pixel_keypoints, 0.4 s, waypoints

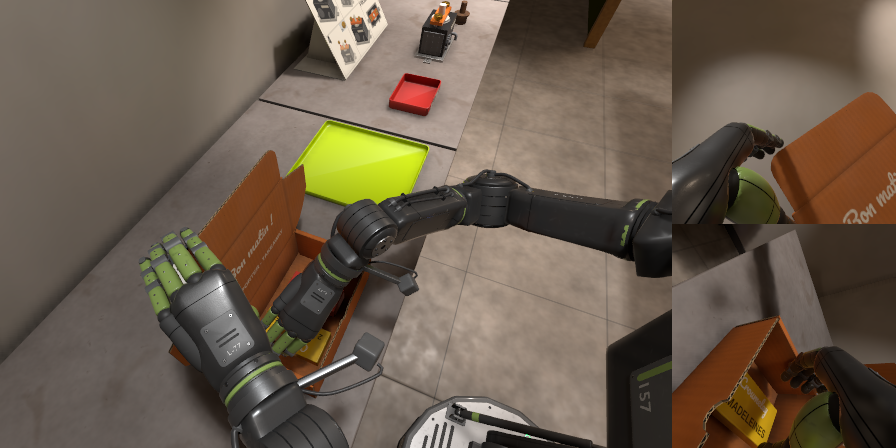R -73 164 594, -43 37 82, -41 73 -55, 71, tips 15 4 124, 21 90 125, 4 90 125, -13 89 122, -28 93 108. L -151 65 425, -49 -16 86, 37 85 37, 96, tips 15 12 123, 21 -106 124, 4 -106 125, -13 -107 122, -28 -104 102. Base. Camera 645, -2 -61 -79

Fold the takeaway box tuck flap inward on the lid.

R510547481486561478457615465t500500500m500501500r500500500l500499501 L425587607418597579375488587t500500500i500500500m500500500l500500500 B500500500
